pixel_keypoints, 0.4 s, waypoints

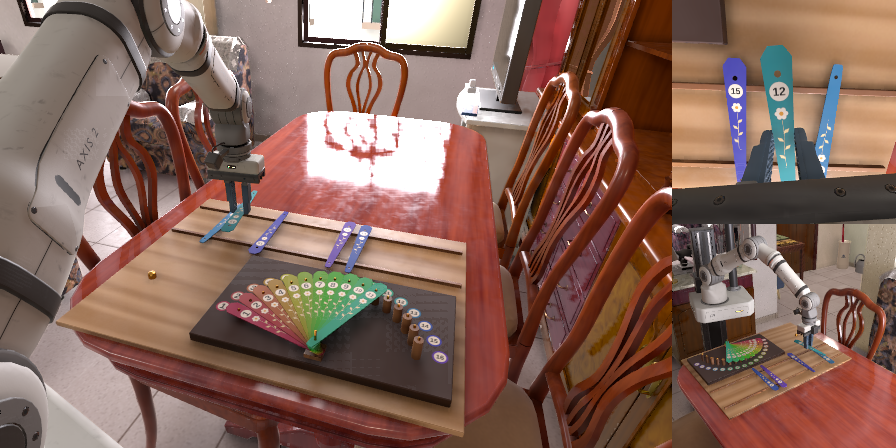R -214 -38 898, -4 86 52, -99 -11 11, 20. Base. Camera 513, 3 -86 -51

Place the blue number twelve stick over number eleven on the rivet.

R424404401436484419419489397 B500500500
